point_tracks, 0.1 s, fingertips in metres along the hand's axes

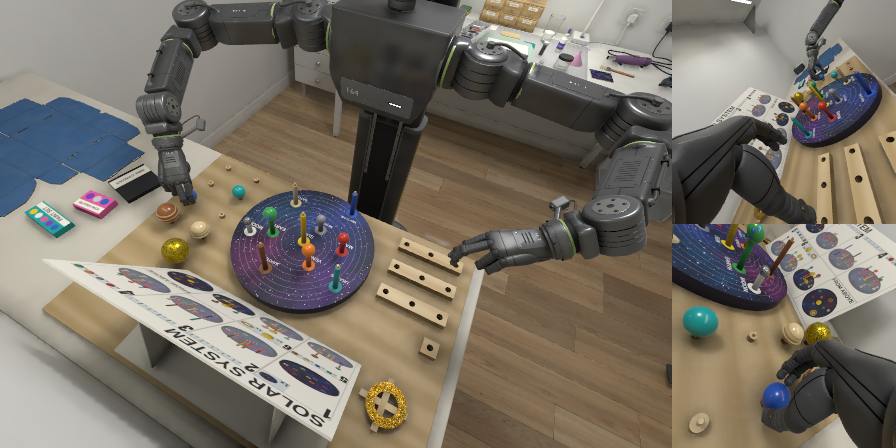R -365 -77 798, -6 61 79, 28 77 -58, 36, tips 13 16 105, 19 64 105, 5 64 106, -9 34 55, -18 33 50. L 248 69 572, -38 57 73, 92 24 30, 74, tips 13 4 104, 20 -82 105, 5 -83 105, -9 -34 56, -18 -33 49. Base. Camera 1488, 6 -61 -79
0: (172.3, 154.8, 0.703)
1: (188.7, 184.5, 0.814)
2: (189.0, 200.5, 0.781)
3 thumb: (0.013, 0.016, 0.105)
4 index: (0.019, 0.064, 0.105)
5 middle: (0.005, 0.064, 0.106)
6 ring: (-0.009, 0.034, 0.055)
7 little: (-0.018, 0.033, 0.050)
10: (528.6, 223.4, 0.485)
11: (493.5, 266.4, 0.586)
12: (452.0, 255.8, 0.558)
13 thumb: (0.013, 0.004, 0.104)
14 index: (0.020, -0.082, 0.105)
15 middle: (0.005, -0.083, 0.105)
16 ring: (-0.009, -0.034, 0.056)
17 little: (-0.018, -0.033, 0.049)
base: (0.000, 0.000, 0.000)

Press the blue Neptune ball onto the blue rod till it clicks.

0: (172.2, 154.8, 0.703)
1: (188.7, 185.8, 0.811)
2: (188.9, 199.0, 0.784)
3 thumb: (0.014, 0.022, 0.105)
4 index: (0.018, 0.060, 0.105)
5 middle: (0.003, 0.060, 0.106)
10: (528.5, 223.3, 0.485)
11: (493.4, 266.2, 0.586)
12: (451.8, 255.7, 0.558)
14 index: (0.020, -0.083, 0.106)
15 middle: (0.005, -0.084, 0.105)
16 ring: (-0.009, -0.034, 0.055)
